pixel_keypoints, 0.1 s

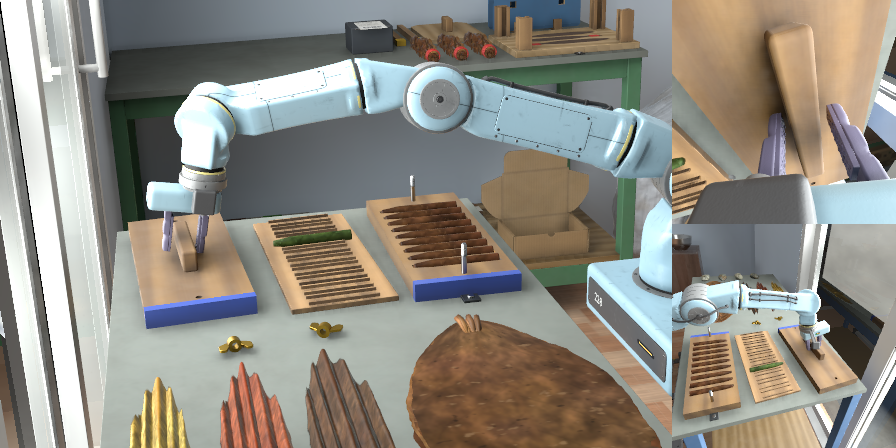R -208 29 1668, -14 94 30, -96 -6 -25, 37. Camera 627, -5 -94 -34

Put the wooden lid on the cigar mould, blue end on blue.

R368415500
